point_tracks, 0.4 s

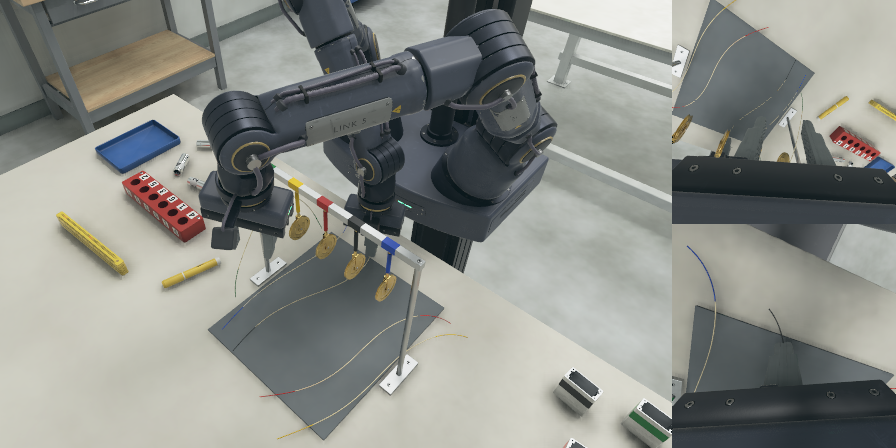R 72 53 1015, -2 73 68, 96 20 -20, 0. L -122 29 714, -8 57 82, -97 -25 8, 42. Base. Camera 1654, 0 -70 -72
0: (374.3, 204.4, 0.933)
1: (365.5, 247.5, 1.017)
2: (375.0, 249.6, 1.013)
10: (245.3, 191.6, 0.616)
11: (230.2, 237.9, 0.716)
12: (271.2, 248.8, 0.712)
base: (0.000, 0.000, 0.000)

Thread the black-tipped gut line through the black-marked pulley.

0: (382.5, 184.7, 0.889)
1: (371.4, 238.3, 0.956)
2: (381.0, 236.6, 0.962)
10: (314.6, 211.9, 0.576)
11: (291.2, 257.8, 0.678)
12: (335.6, 267.2, 0.673)
